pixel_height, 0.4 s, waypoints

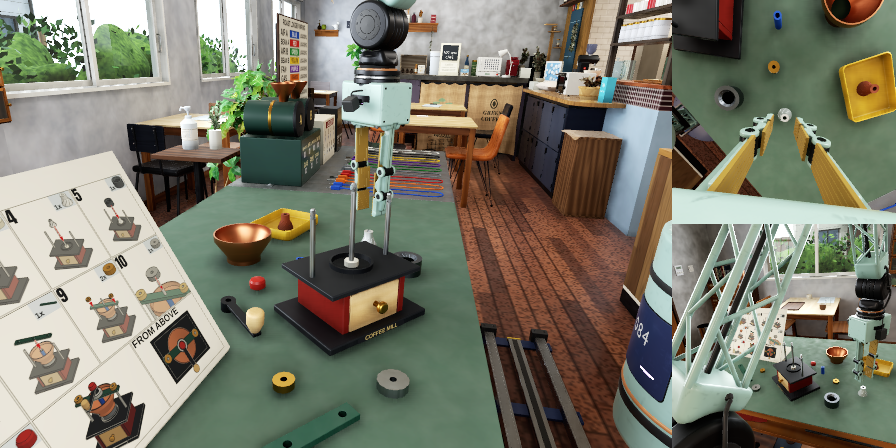R 80 277 925, 0 100 0, -61 0 79, 42. Camera 380, 1 34 94, 100 -2 0

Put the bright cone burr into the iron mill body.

R367225047500500500500
